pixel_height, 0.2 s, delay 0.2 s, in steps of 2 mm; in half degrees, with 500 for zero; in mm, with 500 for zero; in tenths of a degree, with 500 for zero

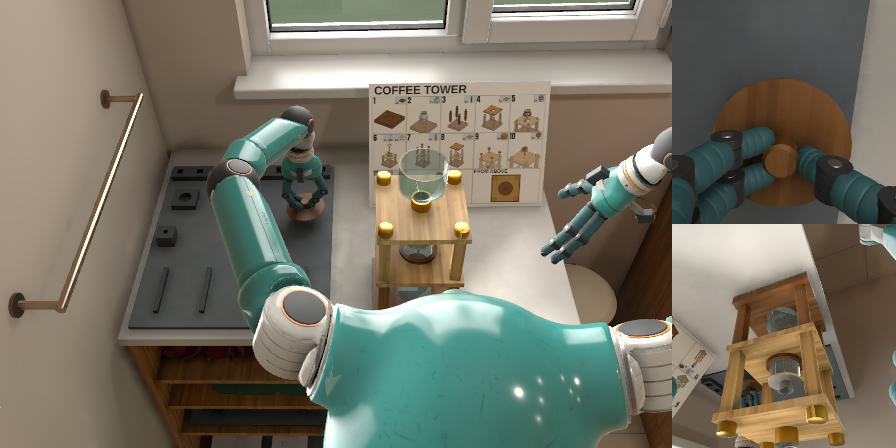R 354 838 764, -51 84 19, -35 0 -94, 126, tips 0 -75 146, 12 74 147, -12 74 147. L -111 1097 1083, 1 100 0, 100 -1 -3, 11, tips 0 15 145, 12 -14 146, -12 -12 146. Base. Camera 1971, -3 74 68, 100 4 0

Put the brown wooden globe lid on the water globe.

R559221566 L316180482499507499489t500486494i500513495m500510496 B500500500
